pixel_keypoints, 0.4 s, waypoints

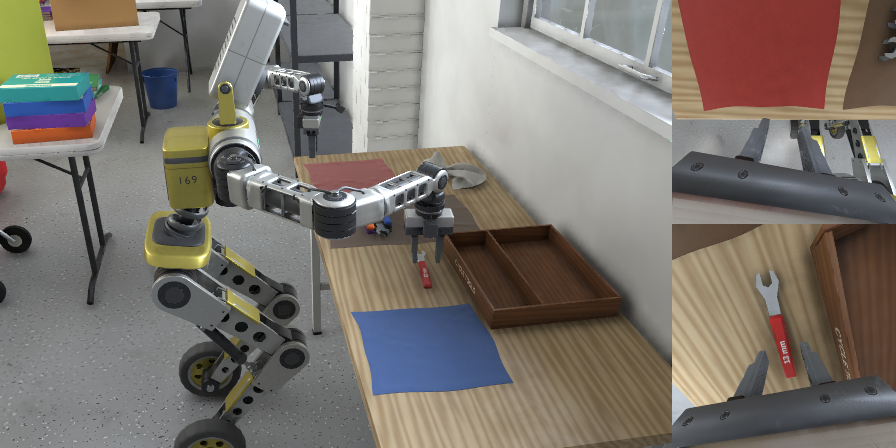R 218 80 1601, 1 88 47, 100 -1 1, 45. L -70 -224 2035, 1 88 47, -6 47 -88, 40. Base. Camera 866, 0 -89 -47

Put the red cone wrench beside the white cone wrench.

R589502510 B500500500
